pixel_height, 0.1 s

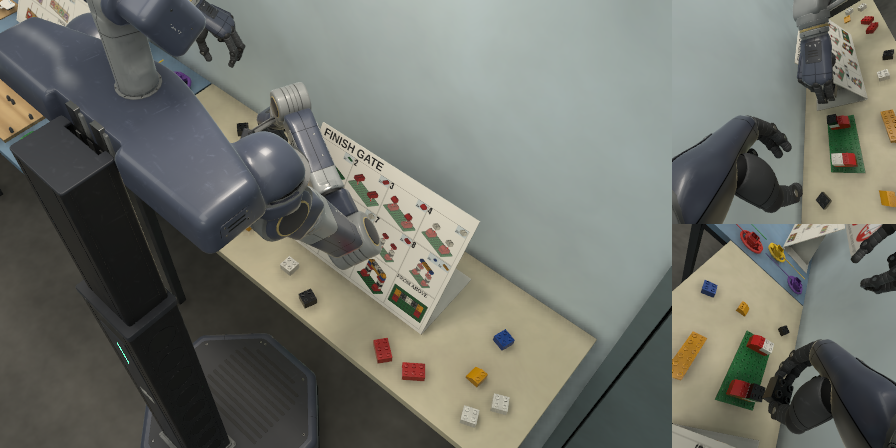R -137 1135 1078, 18 98 3, -59 9 80, 26, tips 15 26 124, 24 67 125, 7 67 125, -10 43 56, -22 41 51. L -274 1016 1246, 0 100 0, -97 0 22, 42, tips 15 -18 125, 24 -75 125, 6 -75 125, -10 -41 66, -21 -39 59. Base. Camera 1328, 0 80 60, 100 1 0

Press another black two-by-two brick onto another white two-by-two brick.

R269140167504493502485t504531488i498484495m499485494r500500500l501499501 L220057311500500500501t500500500i500500500m500499500r500500499l501500500 B500500500
